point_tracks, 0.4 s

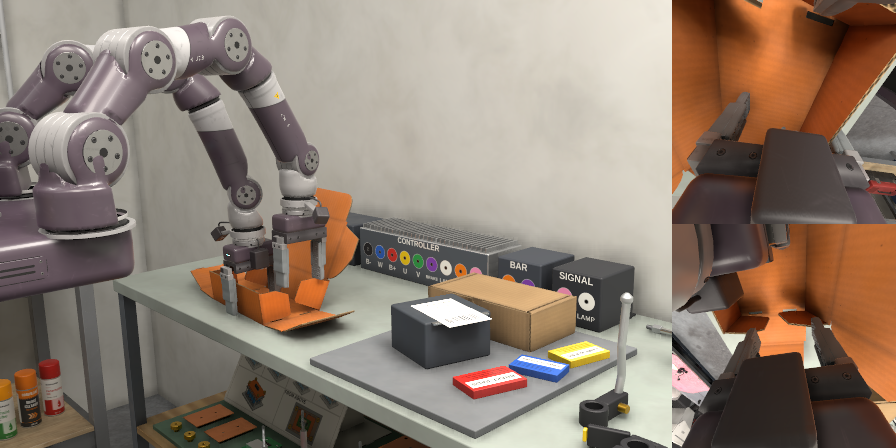R -68 100 1412, 1 98 19, 76 -13 63, 74. L -165 156 1483, 6 97 22, -78 18 -60, 92. Base. Camera 464, -3 -98 -21
0: (298.1, 213.4, 1.389)
1: (279.4, 279.8, 1.382)
2: (318.7, 271.0, 1.442)
10: (247.9, 242.9, 1.457)
11: (228.6, 307.9, 1.449)
12: (276.0, 294.3, 1.517)
base: (0.000, 0.000, 0.000)

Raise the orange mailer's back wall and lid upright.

0: (294.1, 223.2, 1.384)
1: (275.0, 289.7, 1.376)
2: (314.3, 281.2, 1.435)
10: (247.8, 247.4, 1.459)
11: (227.5, 312.2, 1.449)
12: (275.2, 299.1, 1.518)
